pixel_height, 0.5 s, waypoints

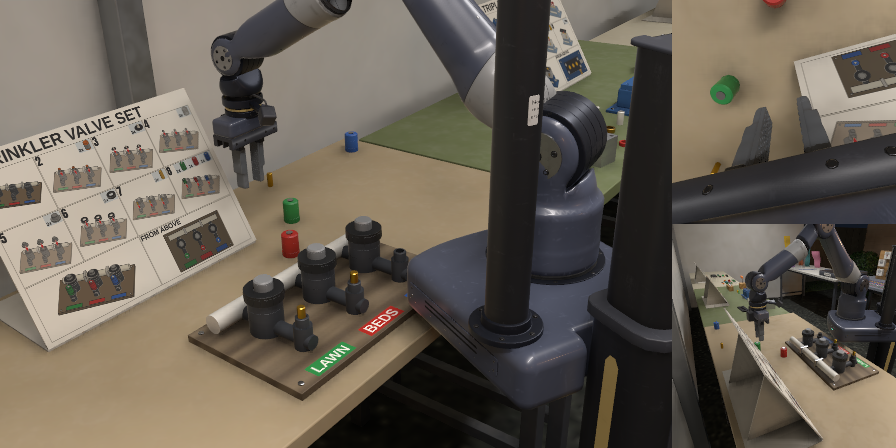R -178 530 1272, 0 100 0, -62 0 -78, 28. Base. Camera 646, -2 44 90, 100 5 0

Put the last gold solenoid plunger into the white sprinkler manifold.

R249177116 B513484500
